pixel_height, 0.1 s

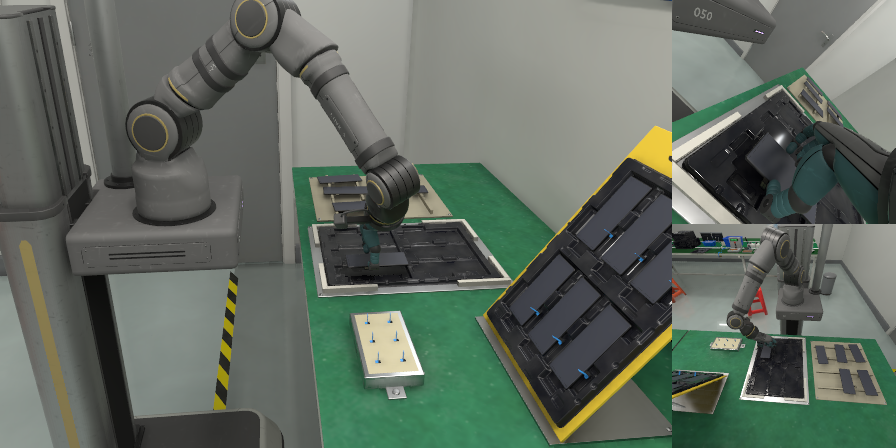R 64 476 879, 0 100 0, -10 0 99, 27, tips 13 13 91, 13 66 92, 6 38 53. Base. Camera 497, 0 42 91, 100 -1 0

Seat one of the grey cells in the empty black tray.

R367265012500500500485t500509498i501491497m500500500 B500500500
